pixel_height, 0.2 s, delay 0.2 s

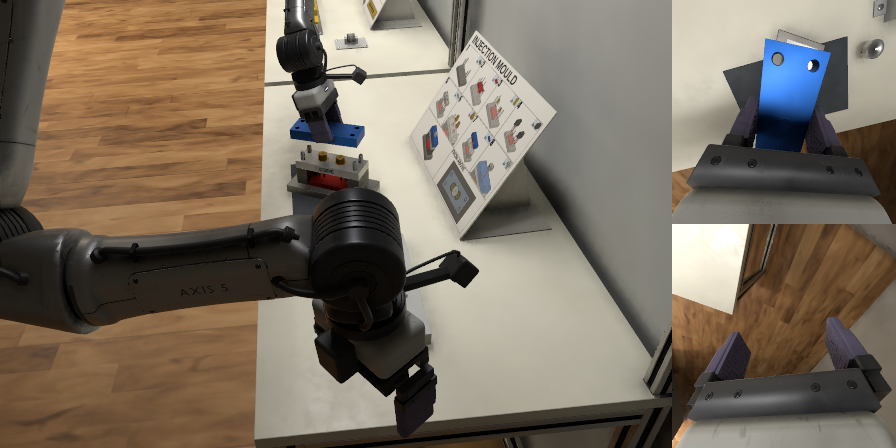R 19 462 348, 9 100 3, 63 -3 -77, 94. L -42 590 1096, 28 96 -10, -33 0 -94, 56. Base. Camera 738, -3 61 79, 100 4 0

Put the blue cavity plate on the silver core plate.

R375380275 L330140127500511500490 B500500500
